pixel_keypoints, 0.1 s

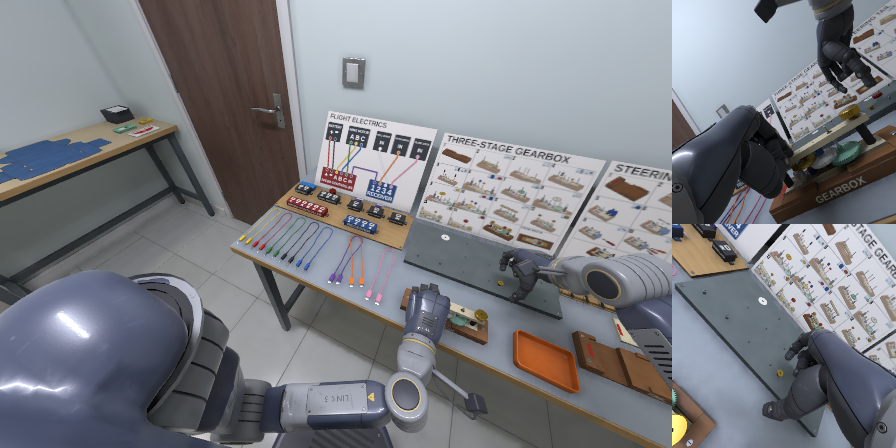R 421 141 548, 0 69 72, 17 -71 68, 45, tips 16 3 125, 15 84 119, 6 43 74, -10 41 66, -22 39 59. L 232 177 534, 35 -3 94, -28 95 14, 0, tips 21 -44 80, 18 -46 124, 6 -43 74, -10 -40 66, -22 -38 60. Base. Camera 573, 0 -71 -70

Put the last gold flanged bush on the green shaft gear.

R703536538678594540667564528t500505493i501490488m500499500r500500500l500500500 L598642514593616512596605512t501499501i503513494m500500501r500500500l500500501 B500500500
